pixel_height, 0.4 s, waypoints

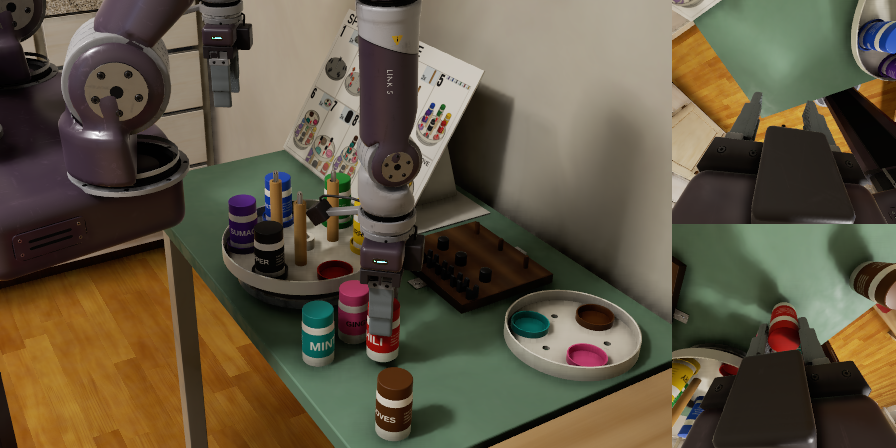R 64 631 906, 0 100 0, -19 0 -98, 41. L -181 503 1368, 0 100 0, -8 0 -100, 60. Base. Camera 704, 0 48 88, 100 0 0

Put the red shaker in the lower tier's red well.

R380263141500500500494 L225091200 B500500500
